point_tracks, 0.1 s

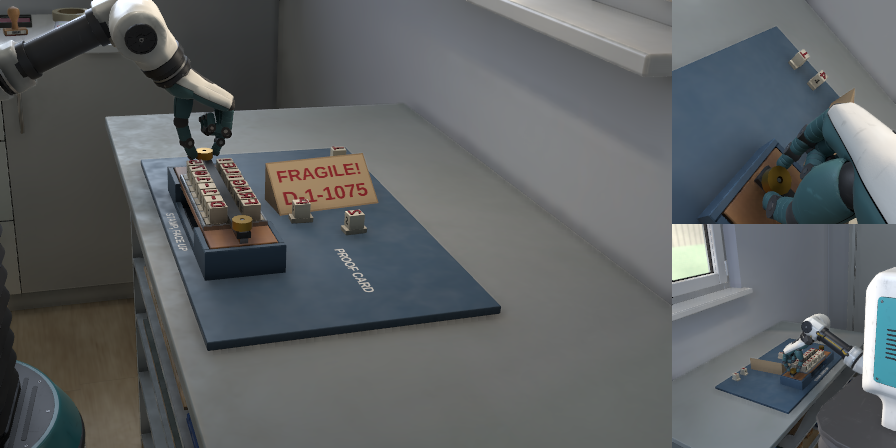R -203 -115 1366, -6 91 41, 84 -18 52, 12, tips 14 28 124, 15 66 125, 7 44 69, -10 42 62, -22 41 56. Base. Camera 548, 5 -91 -41
0: (202.2, 71.1, 1.317)
1: (193.2, 149.2, 1.358)
2: (212.2, 146.2, 1.374)
3: (0.014, 0.028, 0.124)
4: (0.015, 0.066, 0.125)
5: (0.007, 0.044, 0.069)
6: (-0.010, 0.042, 0.062)
7: (-0.022, 0.041, 0.056)
base: (0.000, 0.000, 0.000)

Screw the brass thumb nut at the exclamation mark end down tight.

0: (202.1, 70.9, 1.316)
1: (191.7, 149.2, 1.357)
2: (213.3, 145.9, 1.375)
3: (0.010, 0.026, 0.124)
4: (0.019, 0.069, 0.125)
5: (0.007, 0.044, 0.068)
7: (-0.021, 0.041, 0.056)
